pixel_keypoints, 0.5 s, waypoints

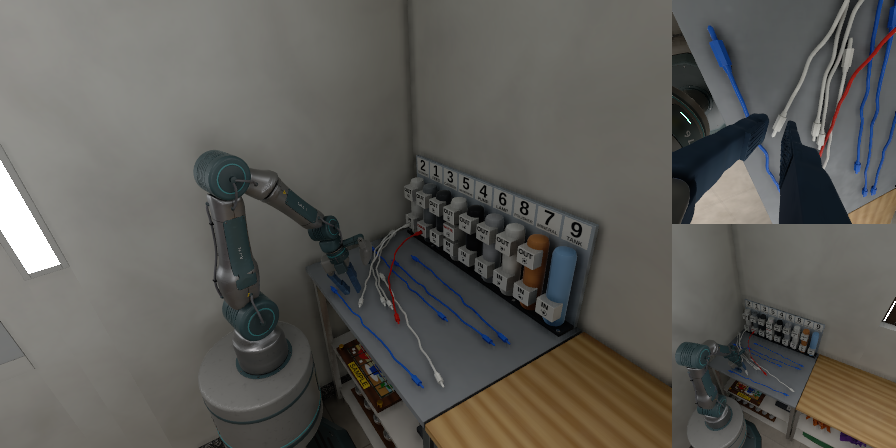R 66 214 1282, 42 81 42, 91 -34 -25, 21. Base. Camera 867, -13 -87 -48

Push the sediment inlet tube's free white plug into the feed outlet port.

R512569517520611516531606516 B500500500
